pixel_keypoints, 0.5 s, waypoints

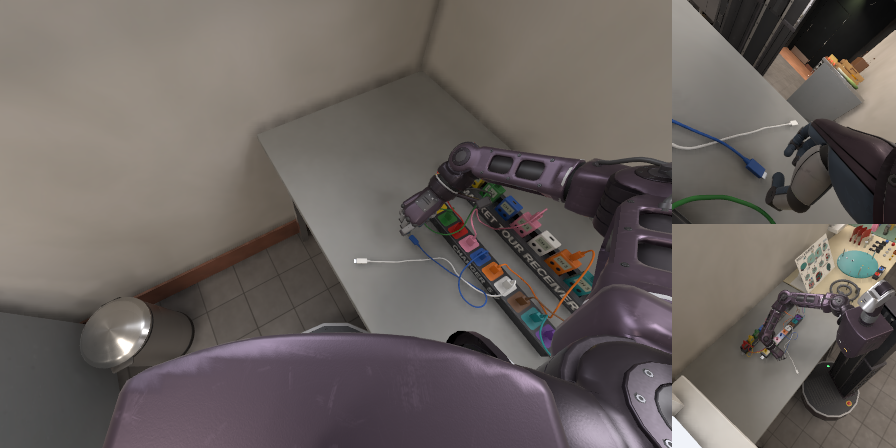R 188 12 658, -2 47 88, -84 47 -27, 14, tips 14 21 91, 14 58 92, 6 37 63, -8 34 55, -18 33 50. Base. Head 0 63. Camera 1433, 0 -45 -89

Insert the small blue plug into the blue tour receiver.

R592488539580518532573525535t500500500i499500500m500500500r500500500l500500500 B500500500 E501500
